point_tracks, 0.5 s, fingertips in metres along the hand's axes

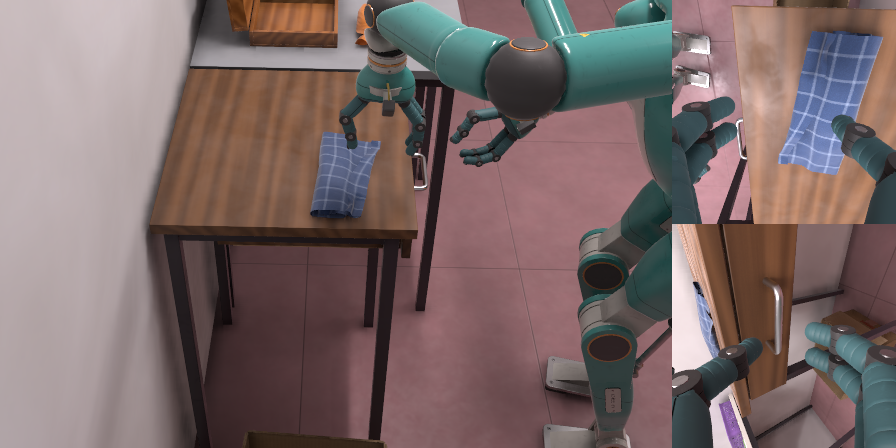R 242 -147 1583, -85 49 21, 49 58 65, 34, tips 0 -26 145, 12 25 146, -12 25 146. L 74 -134 1361, -1 73 68, -100 -4 2, 77, tips 0 48 145, 12 -47 146, -12 -46 146. Base. Camera 1693, 2 -73 -68
0: (519.7, 113.0, 1.558)
1: (457.4, 136.4, 1.565)
2: (468.5, 154.6, 1.600)
3 thumb: (0.000, -0.026, 0.145)
4 index: (0.012, 0.025, 0.146)
5 middle: (-0.012, 0.025, 0.146)
10: (384.9, 78.3, 1.279)
11: (350.9, 139.9, 1.362)
12: (410.6, 142.0, 1.360)
13 thumb: (0.000, 0.048, 0.145)
14 index: (0.012, -0.047, 0.146)
15 middle: (-0.012, -0.046, 0.146)
base: (0.000, 0.000, 0.000)

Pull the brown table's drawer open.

0: (516.6, 118.8, 1.568)
1: (454.4, 139.1, 1.566)
2: (463.3, 157.9, 1.603)
10: (374.5, 77.4, 1.275)
11: (340.8, 139.6, 1.357)
12: (401.2, 141.3, 1.356)
15 middle: (-0.012, -0.047, 0.146)
